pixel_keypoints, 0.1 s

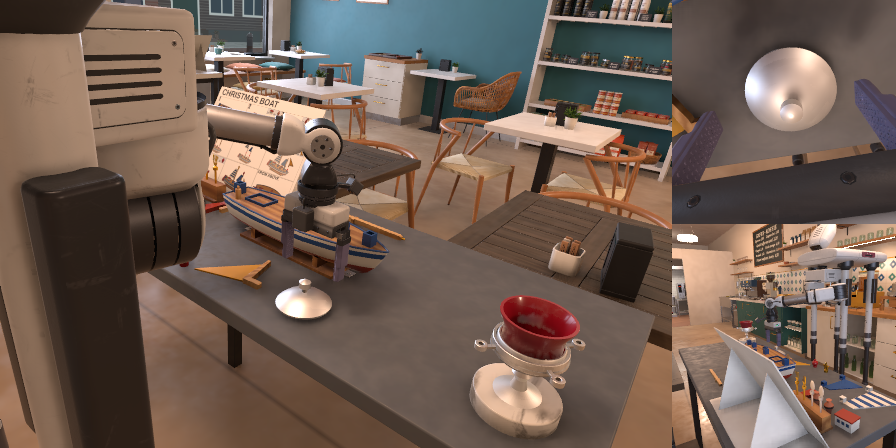R -43 69 877, -8 91 40, 79 31 -53, 110. Base. Camera 502, 8 -91 -40

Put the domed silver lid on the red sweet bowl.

R479464496456544484494569507
